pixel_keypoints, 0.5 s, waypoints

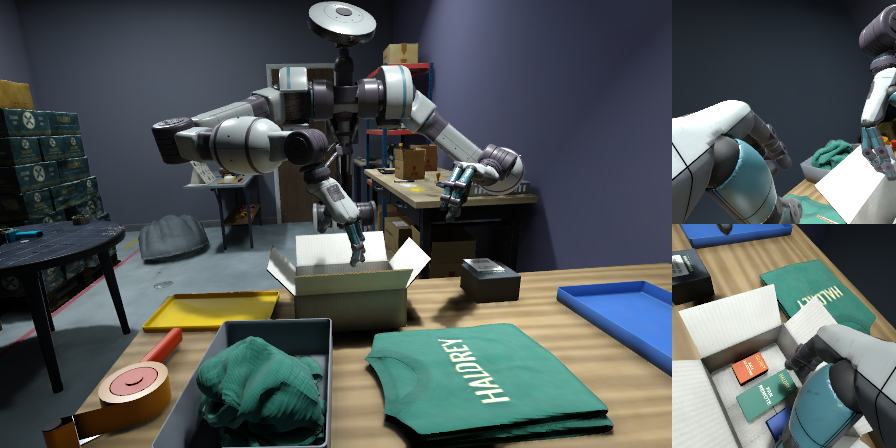R 10 46 930, -5 80 60, 64 49 -60, 119, tips 21 -14 152, 30 130 154, 6 130 155. L 273 -34 873, -48 85 -20, 38 41 83, 39, tips 22 -28 153, 30 -87 155, 6 -88 155. Base. Camera 473, -3 -97 -26

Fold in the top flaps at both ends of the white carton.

R484450477462497467510522500t500500500i500500500m500501500 L607457518595527513586515529t500494499i500505498m500503499 B500500500
